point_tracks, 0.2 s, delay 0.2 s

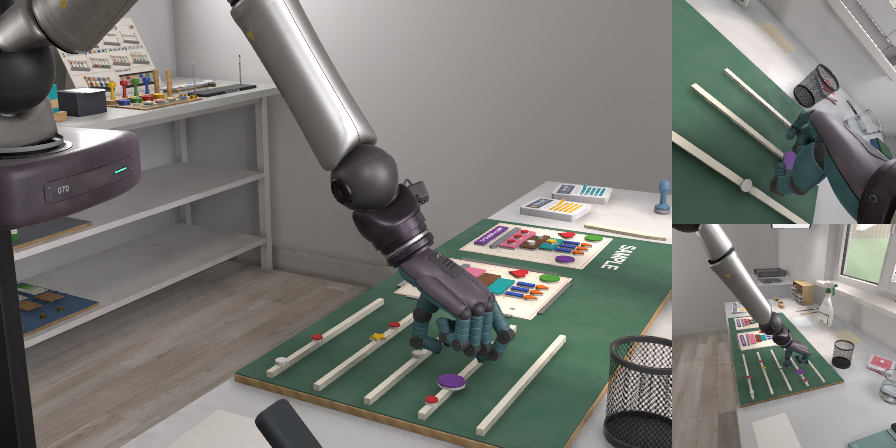R 140 157 1000, 0 96 28, 90 12 -41, 24, tips 16 20 107, 16 75 108, 6 43 74, -10 40 66, -21 39 60. Camera 1216, -1 -96 -28
0: (461.2, 260.6, 0.966)
1: (438.5, 355.7, 1.009)
2: (475.3, 362.8, 0.991)
3: (0.016, 0.020, 0.107)
4: (0.016, 0.075, 0.108)
5: (0.006, 0.043, 0.074)
6: (-0.010, 0.040, 0.066)
7: (-0.021, 0.039, 0.060)

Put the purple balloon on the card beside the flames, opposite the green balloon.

0: (453.3, 285.3, 0.946)
1: (433.0, 381.1, 0.990)
2: (469.0, 390.0, 0.968)
5: (0.007, 0.043, 0.074)
6: (-0.010, 0.040, 0.065)
7: (-0.022, 0.039, 0.060)
